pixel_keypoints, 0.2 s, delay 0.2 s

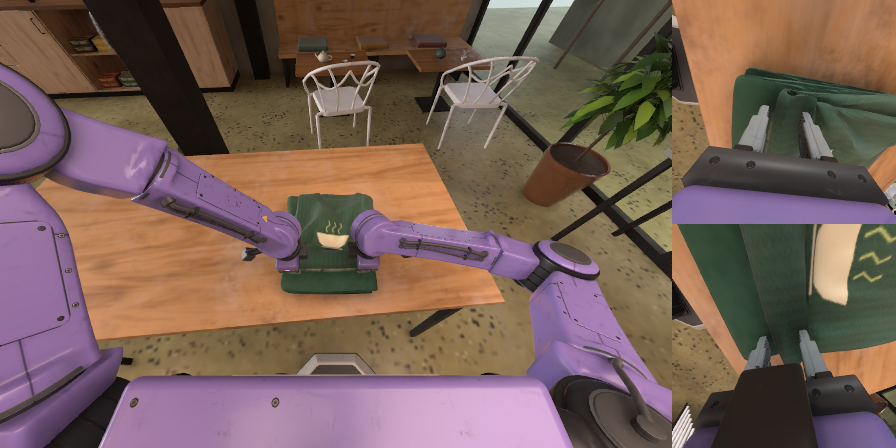R 75 105 640, -1 42 91, -3 -91 42, 43. L -115 108 636, -1 42 91, -2 -91 42, 43. Base. Head 0 54. Camera 671, 0 -58 -81

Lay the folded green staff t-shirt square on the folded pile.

R530522521526570496523528522 L452523520460529522458572495
